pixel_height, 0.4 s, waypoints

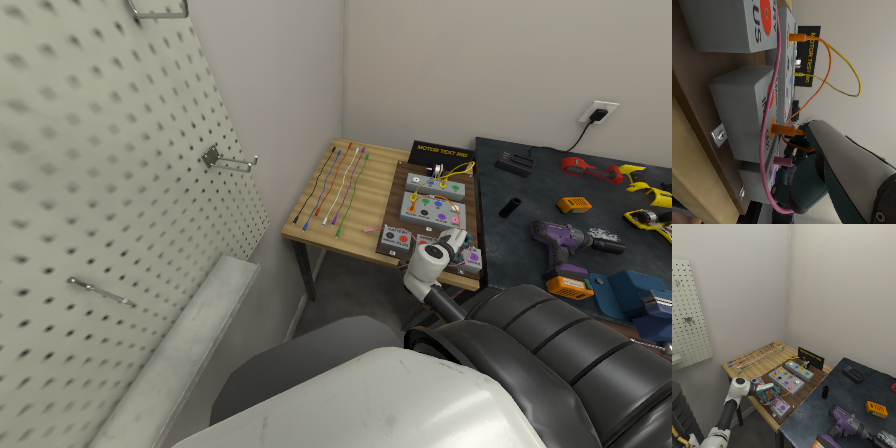R 391 607 340, 81 58 -7, 18 -13 97, 10, tips 18 29 106, 18 65 107, 6 43 74, -10 40 68, -21 40 59. Base. Head -22 53. Camera 666, 0 81 59, 100 0 0

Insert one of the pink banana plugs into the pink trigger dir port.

R458239109500500500501t500500500i500500500m500500500r500500499l500500499 B500500500
